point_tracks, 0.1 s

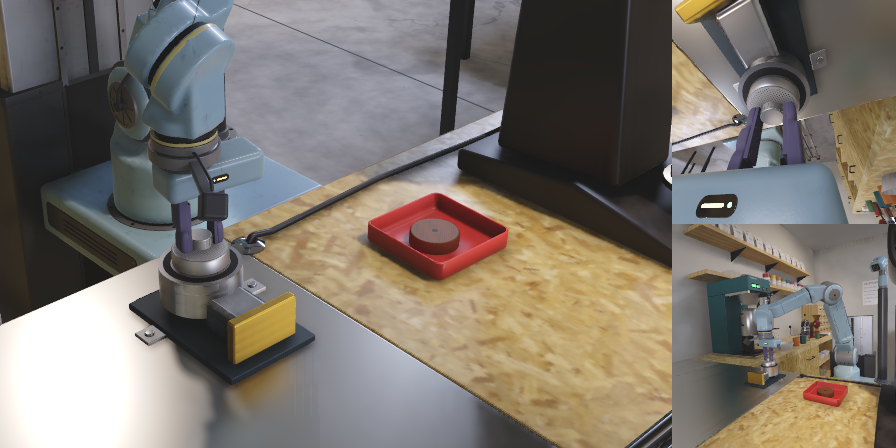R -146 14 1115, -3 86 51, -82 27 -50, 23. Camera 1597, 3 -86 -51
0: (182.8, 127.8, 1.054)
1: (207.3, 230.5, 1.126)
2: (168.5, 242.7, 1.104)

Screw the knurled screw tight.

0: (182.1, 126.2, 1.054)
1: (203.3, 231.6, 1.122)
2: (171.4, 238.5, 1.109)
